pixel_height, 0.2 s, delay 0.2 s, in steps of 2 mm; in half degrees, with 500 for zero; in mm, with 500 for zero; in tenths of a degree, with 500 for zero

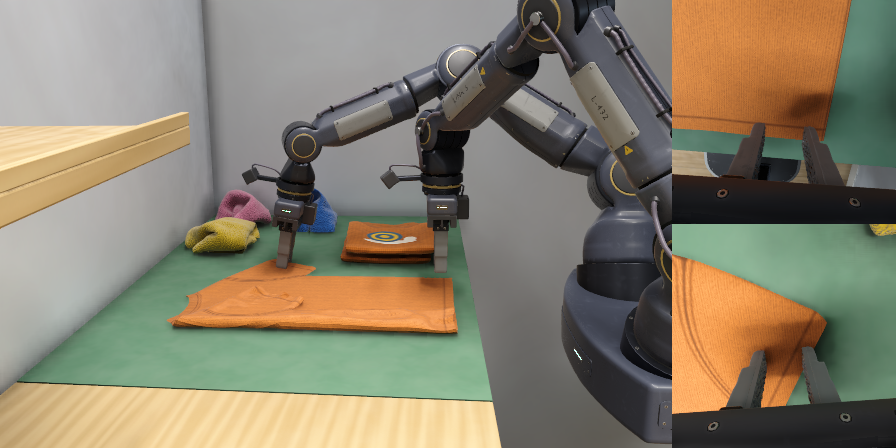R -104 393 1275, -18 98 2, 13 0 99, 33. L 170 365 1147, 0 100 -1, 12 1 99, 34. Base. Camera 1192, 0 25 97, 100 2 0

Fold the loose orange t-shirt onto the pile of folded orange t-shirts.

R283257400 L439269403500500500500 B500500500
